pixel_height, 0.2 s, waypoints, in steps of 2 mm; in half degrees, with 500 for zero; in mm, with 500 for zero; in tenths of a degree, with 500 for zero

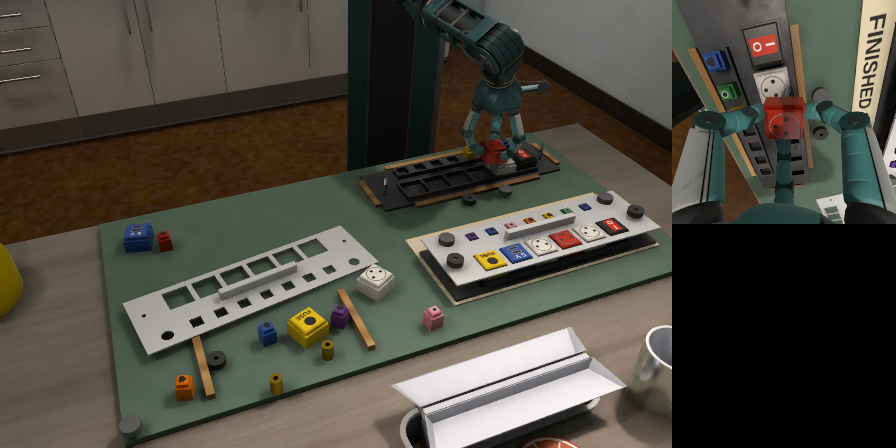R 310 617 1059, 5 100 -1, -34 1 -94, 41, tips 0 -31 151, 28 16 152, -20 12 149. Base. Camera 1457, 0 61 79, 100 1 0

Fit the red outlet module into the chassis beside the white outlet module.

R480153413499479500485t500525489i470479482m519489490 B500500500
